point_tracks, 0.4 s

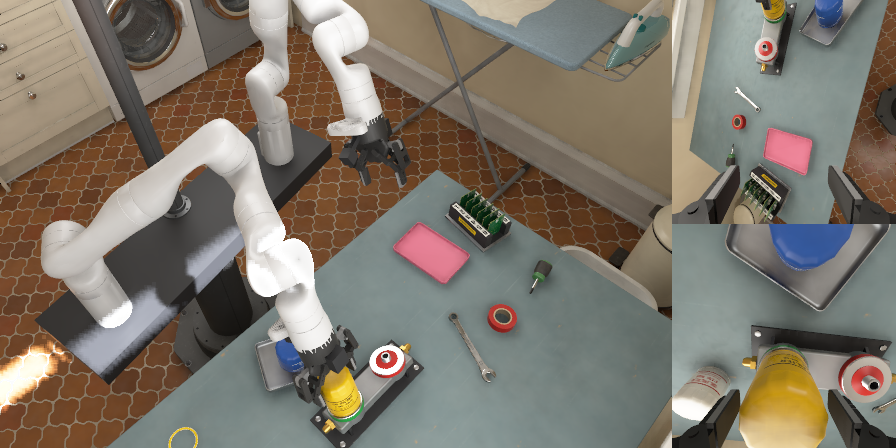R -1 301 1048, 28 75 59, 63 -61 48, 85. L 101 -94 1173, 30 84 46, -75 -9 65, 85. Camera 1960, -4 -60 -80
0: (315.3, 341.6, 0.976)
1: (316.4, 402.2, 1.023)
2: (351.3, 360.9, 1.073)
10: (367.1, 127.6, 1.119)
11: (363.1, 178.3, 1.208)
12: (403.1, 179.9, 1.139)

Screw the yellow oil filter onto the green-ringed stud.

0: (313.5, 338.3, 0.970)
1: (314.7, 399.4, 1.016)
2: (350.0, 358.0, 1.066)
10: (367.0, 127.5, 1.118)
11: (363.0, 178.2, 1.208)
12: (403.0, 179.9, 1.139)
